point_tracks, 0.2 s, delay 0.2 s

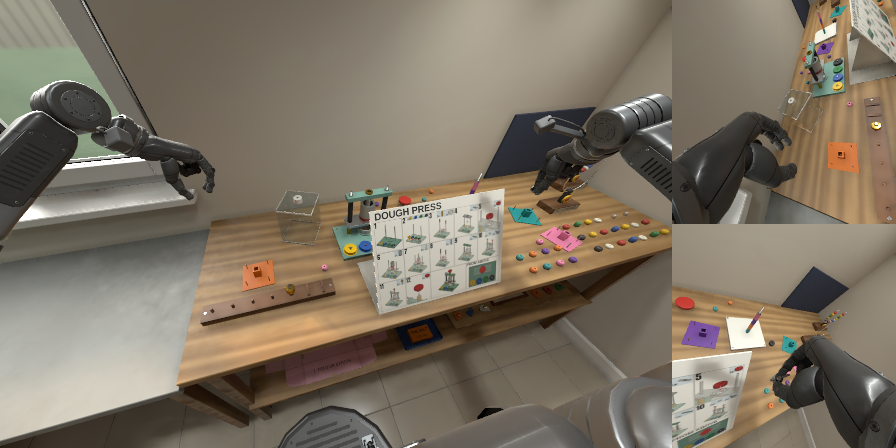R 526 -95 583, 0 74 68, 48 -60 65, 3, tips 16 35 124, 16 60 125, 7 45 63, -10 43 56, -22 42 51. L -324 -79 528, 0 74 68, -64 52 -57, 27, tips 15 -26 125, 24 -68 125, 6 -68 125, -10 -40 66, -21 -39 59. Base. Head -15 42. Camera 632, 0 -74 -68
0: (570.8, 141.1, 0.502)
1: (538.5, 188.7, 0.576)
2: (537.6, 184.4, 0.591)
3: (0.016, 0.035, 0.124)
4: (0.016, 0.060, 0.125)
5: (0.007, 0.045, 0.063)
6: (-0.010, 0.043, 0.056)
7: (-0.022, 0.042, 0.051)
10: (171.7, 138.6, 0.447)
11: (186.7, 193.7, 0.515)
12: (206.5, 185.0, 0.541)
13: (0.015, -0.026, 0.125)
14: (0.024, -0.068, 0.125)
15: (0.006, -0.068, 0.125)
16: (-0.010, -0.040, 0.066)
17: (-0.021, -0.039, 0.059)
base: (0.000, 0.000, 0.000)
head: (-0.261, 0.734)

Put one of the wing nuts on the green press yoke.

0: (516.2, 136.4, 0.524)
1: (492.9, 182.9, 0.598)
2: (491.1, 179.0, 0.612)
3: (0.016, 0.039, 0.123)
4: (0.017, 0.054, 0.124)
5: (0.007, 0.044, 0.065)
6: (-0.010, 0.042, 0.058)
7: (-0.021, 0.041, 0.053)
10: (171.8, 138.6, 0.447)
11: (186.9, 193.7, 0.515)
12: (206.6, 185.0, 0.542)
14: (0.024, -0.067, 0.125)
17: (-0.022, -0.039, 0.059)
